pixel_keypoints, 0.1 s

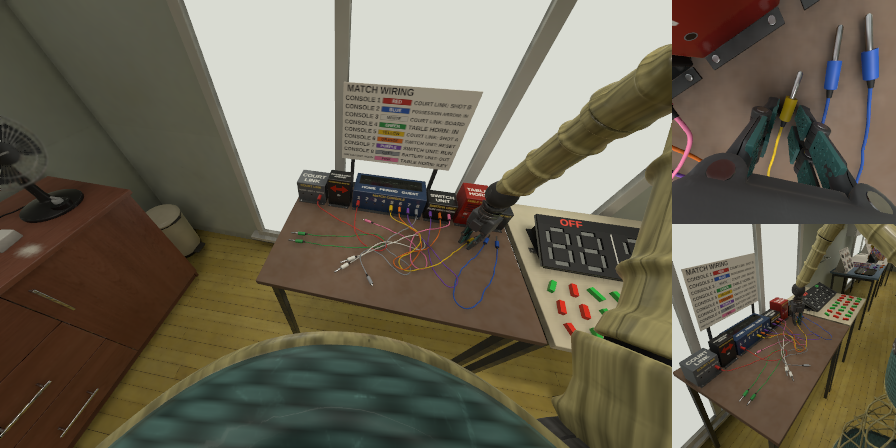R 511 64 860, 0 67 74, 53 63 -57, 24. Base. Camera 698, 0 -67 -74

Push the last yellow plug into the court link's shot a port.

R645492504627520499634528507 B500500500
